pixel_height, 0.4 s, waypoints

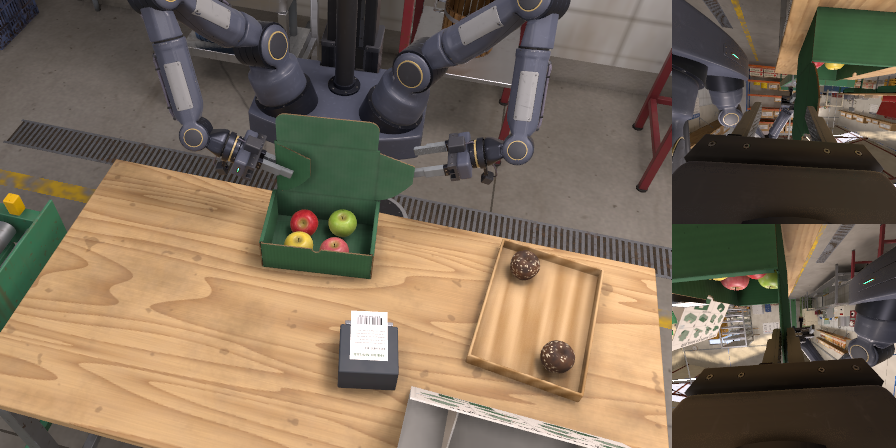R -88 1080 1055, 93 33 -18, 18 2 98, 8. L 213 1059 1068, -93 34 13, -15 -2 -99, 63. Base. Camera 1246, 2 77 64, 100 -2 0

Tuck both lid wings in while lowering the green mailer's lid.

R288170162500500501499 L414167188502498500500 B500500500
